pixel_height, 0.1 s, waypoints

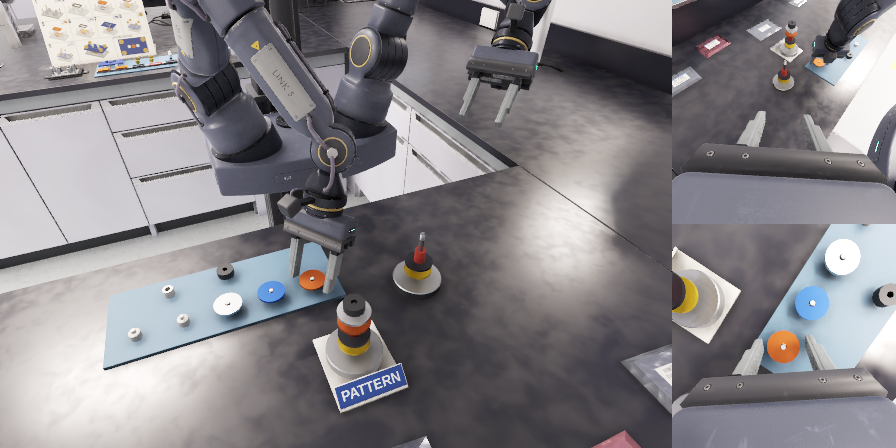R -56 501 480, -20 93 -31, -85 0 52, 60. L 253 309 687, -41 67 -62, -83 0 55, 53. Base. Camera 528, -2 63 78, 100 3 0

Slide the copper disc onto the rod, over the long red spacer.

R311276028500500500476 L481114219500499500500 B500500500
